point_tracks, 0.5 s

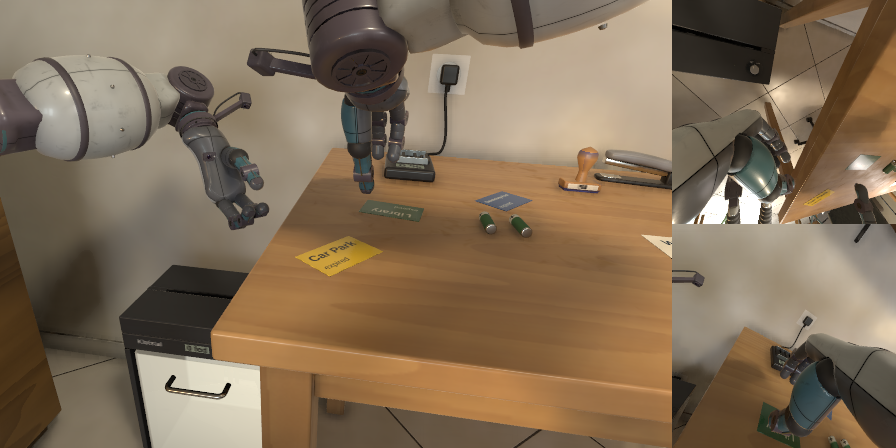R 56 -85 580, 8 73 68, 37 -66 66, 56, tips 22 19 153, 30 96 155, 6 96 154. L -124 -44 628, 60 35 -72, 5 -92 -40, 21, tips 21 -37 153, 30 -79 155, 6 -79 154. Camera 953, 5 -92 -40
0: (372.8, 80.3, 0.498)
1: (366.1, 178.3, 0.555)
2: (382.5, 147.9, 0.605)
3: (0.022, 0.019, 0.153)
4: (0.030, 0.096, 0.155)
5: (0.006, 0.096, 0.154)
10: (222.2, 173.9, 0.715)
11: (253.5, 181.4, 0.620)
12: (254.2, 206.9, 0.636)
13: (0.021, -0.037, 0.153)
14: (0.030, -0.079, 0.155)
15: (0.006, -0.079, 0.154)

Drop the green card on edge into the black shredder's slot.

0: (422.6, 80.9, 0.518)
1: (411.2, 175.6, 0.574)
2: (423.5, 146.2, 0.624)
3: (0.022, 0.019, 0.154)
5: (0.006, 0.096, 0.155)
10: (222.2, 174.2, 0.715)
11: (253.5, 181.7, 0.621)
12: (254.2, 207.3, 0.637)
14: (0.030, -0.078, 0.154)
